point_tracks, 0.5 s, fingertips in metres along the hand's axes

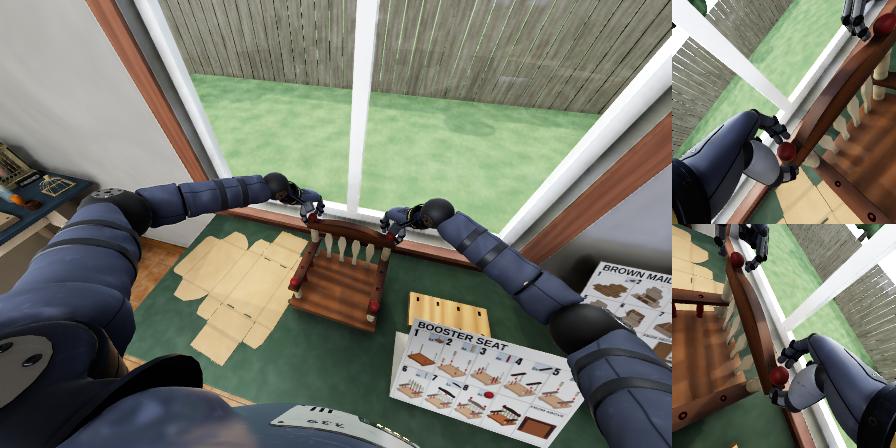R 180 35 738, 1 65 76, -42 -69 59, 40, tips 15 19 124, 24 75 125, 6 74 125, -10 40 66, -21 39 59. L -81 -24 791, 0 66 75, -63 58 -51, 40, tips 15 -19 125, 23 -75 126, 6 -74 125, -10 -41 66, -21 -40 59. Base. Head 14 49. Camera 878, 0 -65 -76
0: (398.1, 207.9, 0.647)
1: (395.9, 240.7, 0.720)
2: (385.4, 227.3, 0.756)
3 thumb: (0.015, 0.019, 0.124)
4 index: (0.024, 0.075, 0.125)
5 middle: (0.006, 0.074, 0.125)
6 ring: (-0.010, 0.040, 0.066)
7 little: (-0.021, 0.039, 0.059)
10: (308.7, 189.4, 0.701)
11: (305.5, 221.0, 0.776)
12: (317.4, 211.1, 0.806)
13 thumb: (0.015, -0.019, 0.125)
14 index: (0.023, -0.075, 0.126)
15 middle: (0.006, -0.074, 0.125)
16 ring: (-0.010, -0.041, 0.066)
17 little: (-0.021, -0.040, 0.059)
base: (0.000, 0.000, 0.000)
head: (0.251, 0.861)

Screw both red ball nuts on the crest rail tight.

0: (397.8, 207.9, 0.648)
1: (399.7, 236.7, 0.731)
2: (381.4, 231.0, 0.747)
4 index: (0.024, 0.075, 0.126)
6 ring: (-0.010, 0.041, 0.065)
10: (308.1, 189.0, 0.702)
11: (311.2, 222.0, 0.773)
12: (311.4, 209.2, 0.813)
13 thumb: (0.015, -0.020, 0.125)
14 index: (0.024, -0.075, 0.126)
15 middle: (0.006, -0.075, 0.125)
head: (0.253, 0.861)
